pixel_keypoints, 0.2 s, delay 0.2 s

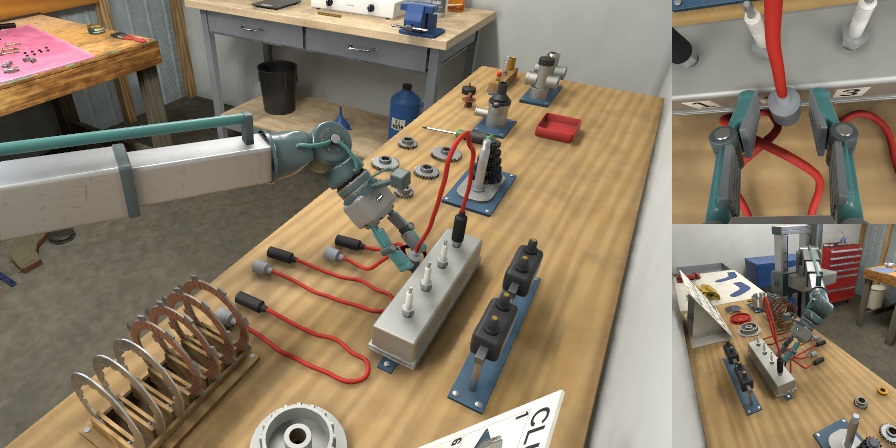R 125 51 828, 63 77 12, -56 55 -62, 38. Base. Camera 1438, 0 -82 -58

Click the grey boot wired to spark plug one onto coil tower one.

R529462500575538486570549514 B500500500
